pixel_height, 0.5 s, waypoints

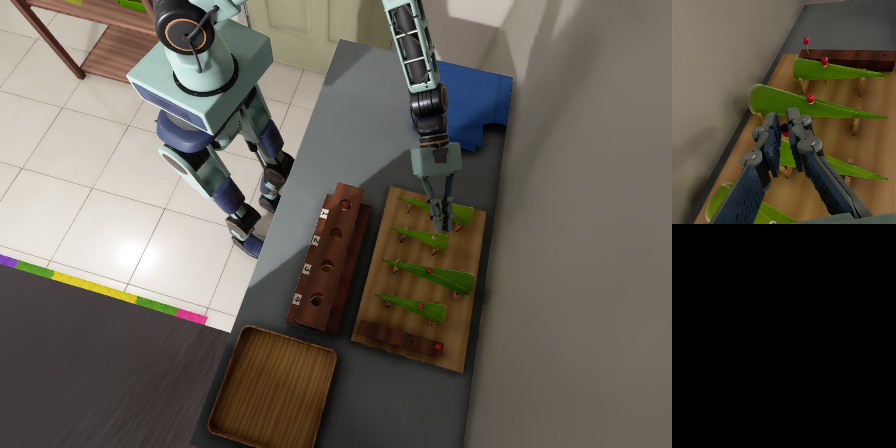R 280 795 301, 19 54 -82, -98 1 -22, 10. Base. Camera 950, 3 94 35, 100 -4 0

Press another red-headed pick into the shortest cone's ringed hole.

R440224141500500500490 B500500500
